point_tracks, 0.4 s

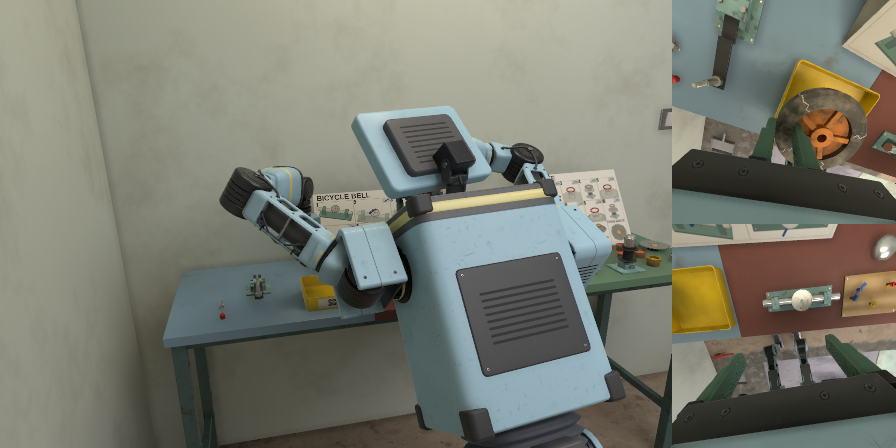R 248 -11 1434, 4 96 29, 95 -13 29, 110. L -100 95 1458, 4 95 30, 94 -14 30, 23. Base. Camera 669, -4 -95 -29
0: (418.9, 179.7, 1.399)
1: (398.5, 222.1, 1.415)
2: (437.8, 216.6, 1.453)
10: (299.3, 216.3, 1.422)
11: (308.7, 253.3, 1.464)
12: (295.1, 255.5, 1.451)
base: (0.000, 0.000, 0.000)

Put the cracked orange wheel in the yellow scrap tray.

0: (419.0, 179.5, 1.399)
1: (398.5, 221.9, 1.415)
2: (437.9, 216.4, 1.453)
10: (313.7, 230.3, 1.443)
11: (321.1, 266.4, 1.485)
12: (311.2, 268.3, 1.474)
